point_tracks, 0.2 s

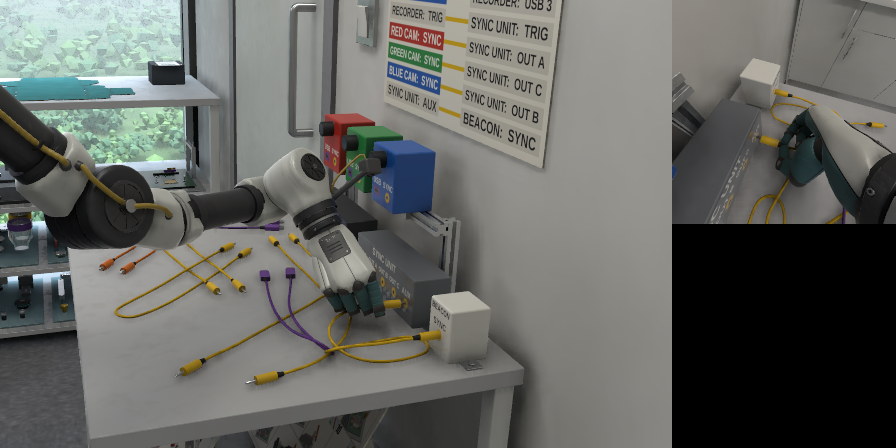R 58 126 1129, 37 79 48, 26 41 -87, 0, tips 16 38 106, 19 53 108, 6 45 62, -10 43 56, -22 42 51. Base. Camera 494, 3 -95 -31
0: (344.9, 245.5, 1.071)
1: (373.2, 307.3, 1.138)
2: (377.5, 314.4, 1.120)
3: (0.016, 0.038, 0.106)
4: (0.019, 0.053, 0.108)
5: (0.006, 0.045, 0.062)
6: (-0.010, 0.043, 0.056)
7: (-0.022, 0.042, 0.051)
base: (0.000, 0.000, 0.000)

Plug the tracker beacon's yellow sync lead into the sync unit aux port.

0: (348.8, 245.4, 1.073)
1: (376.9, 306.9, 1.140)
2: (381.3, 314.0, 1.123)
3: (0.021, 0.063, 0.087)
4: (0.025, 0.030, 0.088)
5: (0.006, 0.045, 0.063)
7: (-0.021, 0.041, 0.052)
